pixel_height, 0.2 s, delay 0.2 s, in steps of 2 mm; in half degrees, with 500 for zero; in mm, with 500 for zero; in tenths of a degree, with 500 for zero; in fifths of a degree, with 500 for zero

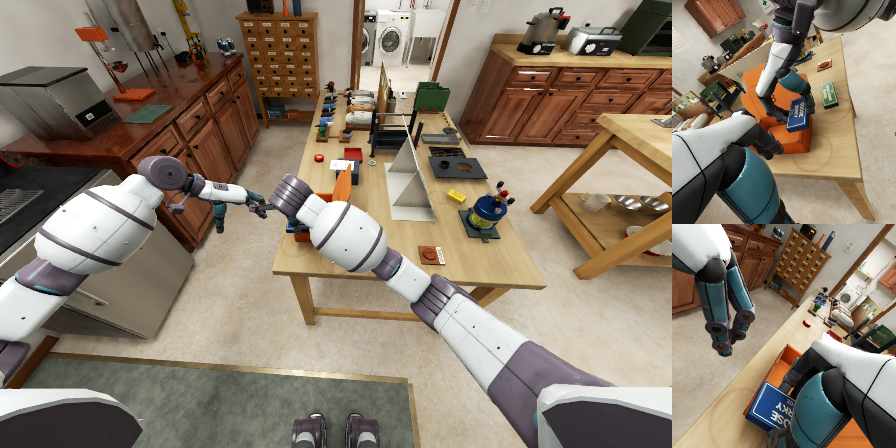R -127 588 502, 1 100 -2, -3 2 100, 50, tips 22 22 153, 29 91 155, 6 92 155. L -308 558 483, 0 100 1, -87 0 -50, 119, tips 22 14 152, 29 -127 154, 6 -130 155. Base. Head 0 50. Camera 1534, 0 77 64, 100 0 0

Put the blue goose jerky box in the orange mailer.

R308205459501506501485t501511499i500492499m500495499 L242219488500500500500t500500500i500497499m499500500 B500500500
